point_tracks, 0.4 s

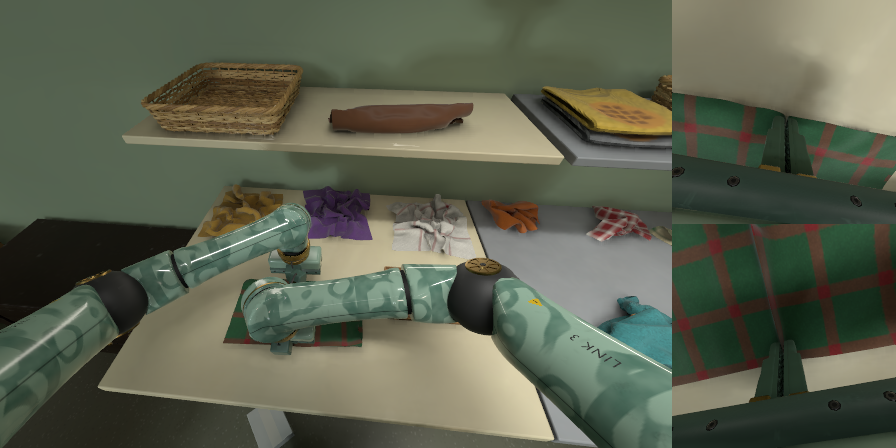R -93 242 561, 1 56 83, 100 3 -3, 3. L -88 146 656, 1 69 72, 100 3 -4, 2. Base. Head 6 46. Camera 1406, 0 -70 -72
0: (281.2, 322.4, 0.462)
1: (286.2, 336.1, 0.562)
2: (296.7, 336.6, 0.561)
10: (293.9, 252.2, 0.569)
11: (304.0, 281.7, 0.655)
12: (295.2, 281.4, 0.656)
base: (0.000, 0.000, 0.000)
head: (0.098, 0.800)

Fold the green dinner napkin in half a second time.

0: (280.4, 320.4, 0.457)
1: (285.7, 334.6, 0.557)
2: (296.3, 335.0, 0.556)
10: (293.1, 250.2, 0.565)
11: (303.6, 280.2, 0.651)
12: (294.3, 279.8, 0.652)
